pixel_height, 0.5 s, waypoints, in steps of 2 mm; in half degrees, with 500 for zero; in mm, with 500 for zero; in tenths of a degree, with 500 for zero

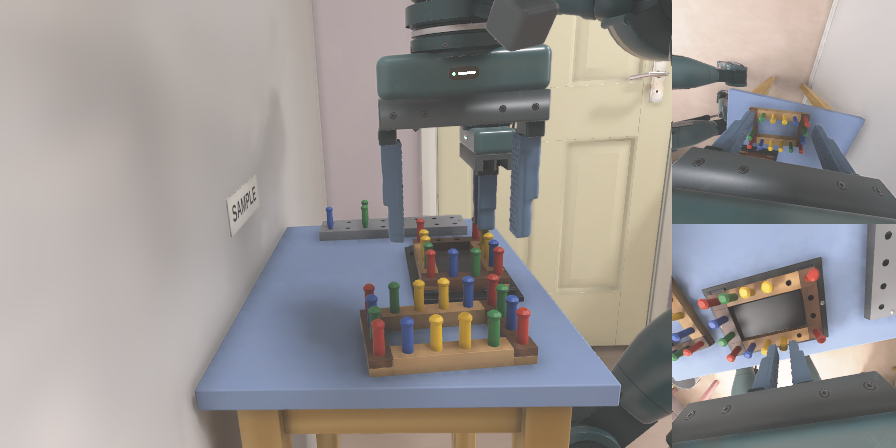R 183 191 619, 0 100 0, 8 0 100, 16. L 84 110 351, 0 100 -1, -100 0 7, 80. Base. Camera 1001, -2 29 96, 100 7 0

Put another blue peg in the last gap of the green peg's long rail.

R460204409500500500505 L456221445500500500500
